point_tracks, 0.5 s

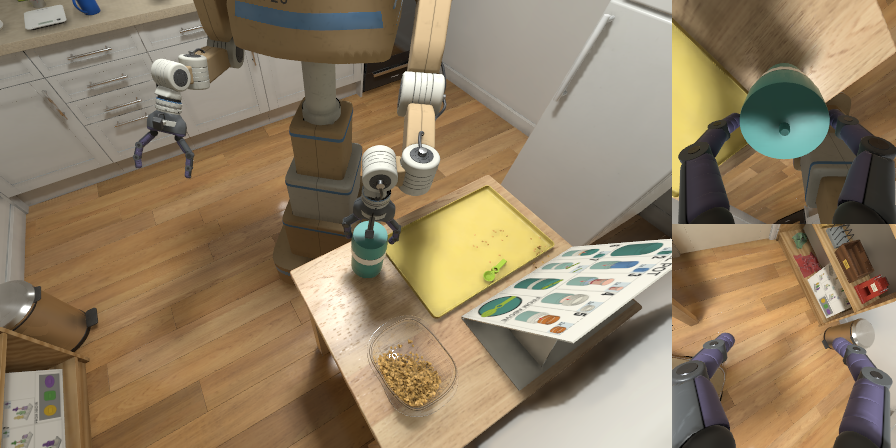R -464 -151 850, -25 92 32, -96 -19 -22, 106, tips 0 -62 146, 0 61 147. L 86 32 786, 2 58 82, -99 -13 11, 90, tips 0 53 146, 0 -53 147. Base. Camera 805, -2 -58 -82
0: (166.5, 121.9, 0.812)
1: (187.6, 172.3, 0.864)
2: (137.2, 161.8, 0.836)
3: (0.000, -0.062, 0.146)
4: (0.000, 0.061, 0.147)
10: (373.4, 206.1, 0.688)
11: (347.6, 233.1, 0.792)
12: (391.5, 238.9, 0.780)
13: (0.000, 0.053, 0.146)
14: (0.000, -0.053, 0.147)
base: (0.000, 0.000, 0.000)

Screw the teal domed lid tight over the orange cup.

0: (166.6, 121.7, 0.813)
1: (187.7, 172.1, 0.864)
2: (137.3, 161.6, 0.837)
3: (0.000, -0.061, 0.146)
10: (373.4, 207.7, 0.693)
11: (352.4, 234.9, 0.796)
12: (386.6, 239.5, 0.786)
13: (0.000, 0.014, 0.140)
14: (0.000, 0.006, 0.130)
